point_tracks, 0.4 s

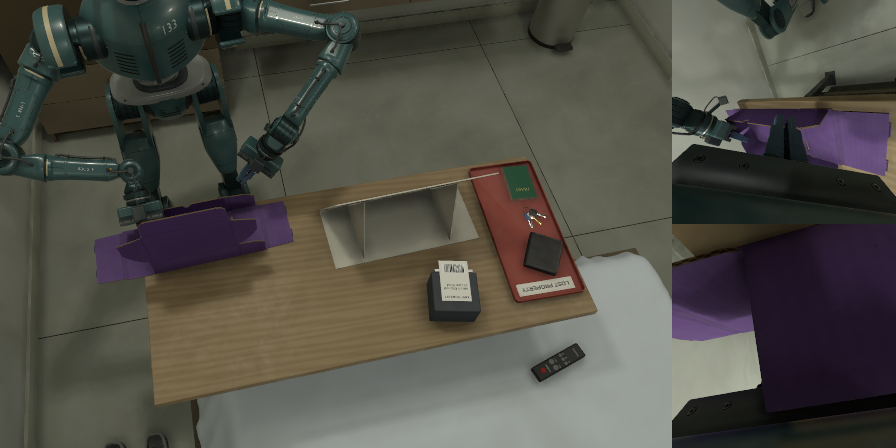R -495 66 1598, 21 98 6, 96 -22 17, 2. L -258 -126 1660, -60 54 59, 78 55 30, 4. Base. Camera 2283, 4 -50 -86
0: (138.1, 203.6, 1.591)
1: (144.2, 248.7, 1.596)
2: (152.7, 246.8, 1.600)
10: (264.8, 150.8, 1.589)
11: (245.1, 179.7, 1.663)
12: (238.0, 174.8, 1.656)
base: (0.000, 0.000, 0.000)

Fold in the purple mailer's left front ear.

0: (138.5, 204.8, 1.597)
1: (144.8, 249.7, 1.600)
2: (152.5, 248.0, 1.604)
10: (284.4, 150.2, 1.638)
11: (262.5, 178.6, 1.707)
12: (255.0, 176.3, 1.689)
